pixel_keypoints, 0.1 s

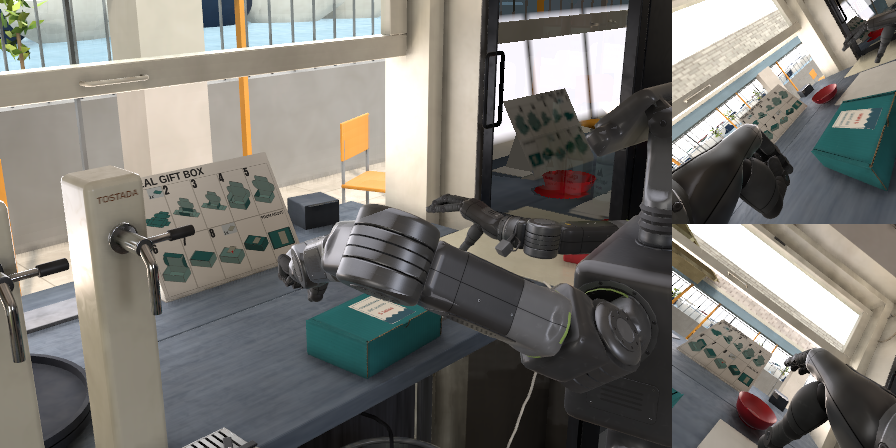R 238 16 1716, -63 39 67, -45 -89 9, 96, tips 15 -12 123, 21 106 124, 4 106 126, -13 107 122, -29 105 102. L -45 125 1366, -7 73 68, 20 67 -71, 0, tips 21 -44 80, 18 -47 124, 6 -43 75, -10 -40 66, -22 -38 60. Base. Camera 729, -2 -95 -31

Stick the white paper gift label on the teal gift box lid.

R647477499618545500594475500t500500500i500500500m500500500r500499500l500500500 L476534499473613499471600499t500499500i500500500m500501500r500500500l500500500 B500500500
